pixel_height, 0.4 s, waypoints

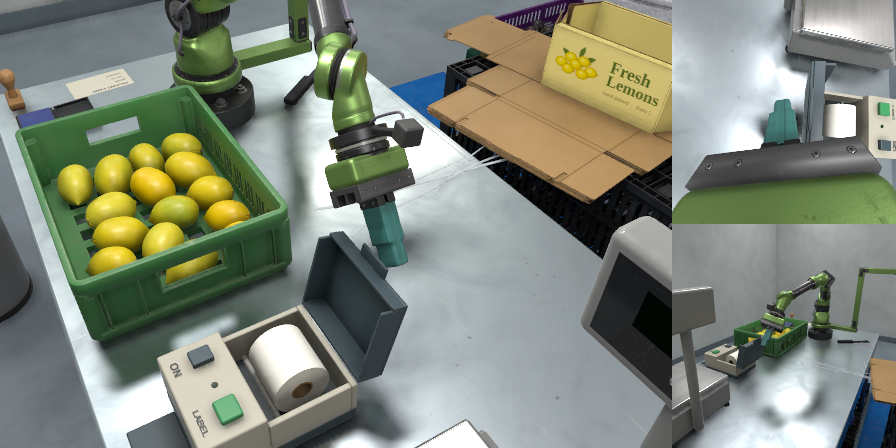R 65 536 542, 28 77 -58, -69 -26 -67, 0. Camera 701, 0 67 75, 100 0 0

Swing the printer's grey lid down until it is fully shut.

R372257177498502501500
